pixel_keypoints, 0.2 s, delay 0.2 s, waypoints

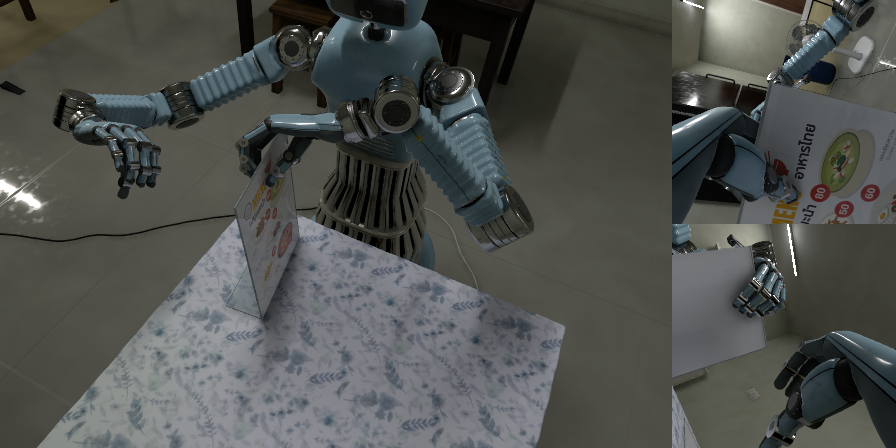R -345 -68 912, 16 98 -12, 73 -20 -66, 64, tips 16 49 128, 25 129 128, 6 129 127, -11 130 123, -28 133 107. L -113 -78 881, -34 90 27, 90 40 -19, 0, tips 16 -83 125, 24 -97 126, 7 -97 126, -11 -97 122, -28 -99 107. Camera 875, 5 -66 -75

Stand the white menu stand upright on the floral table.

R289339501288448499310430502t500500500i500500500m500499500r500500500l500500500 L430320513418429512408423513t502484492i498511496m500504499r500502499l500500500
